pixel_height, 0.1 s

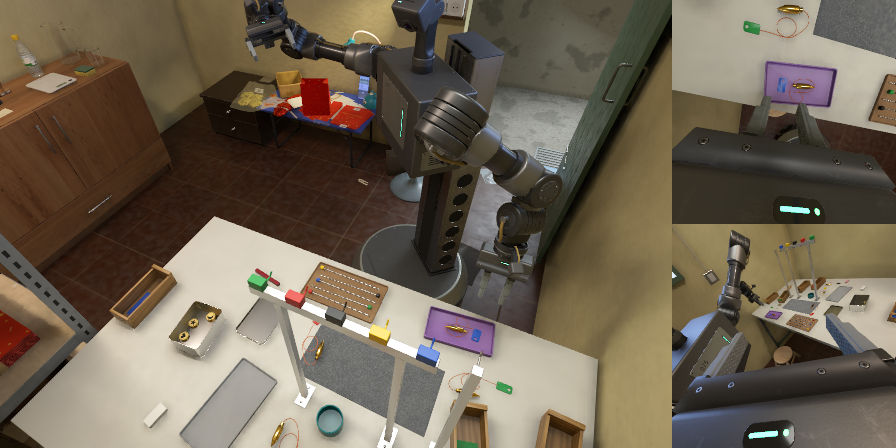R -208 469 1184, 34 23 -91, -94 13 -32, 110. L 332 797 517, -14 95 -29, -89 0 45, 36. Base. Camera 945, -3 72 69, 100 5 0

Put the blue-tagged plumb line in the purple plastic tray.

R273049476 L492291158500500500500 B500500500
